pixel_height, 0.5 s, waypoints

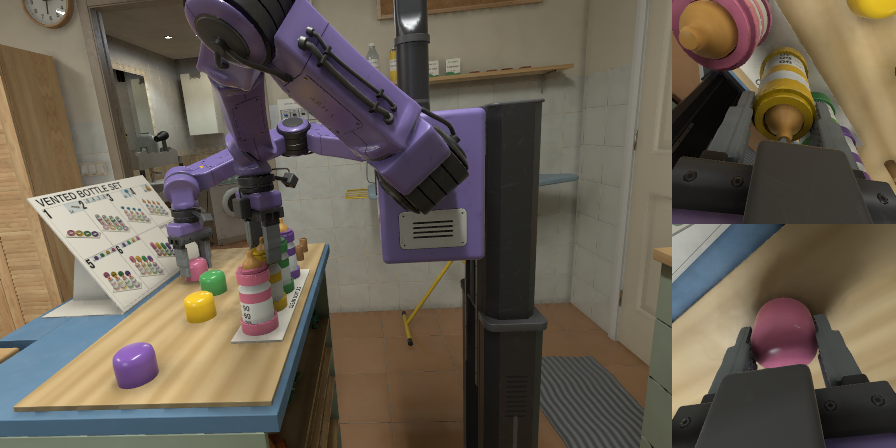R -380 303 921, 0 100 0, 49 0 87, 56. L -157 217 718, -1 100 0, -64 0 77, 55. Base. Camera 344, -2 23 97, 100 8 0

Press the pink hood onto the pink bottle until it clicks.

R188228141499500500490 L264254122500642499490 B500500500
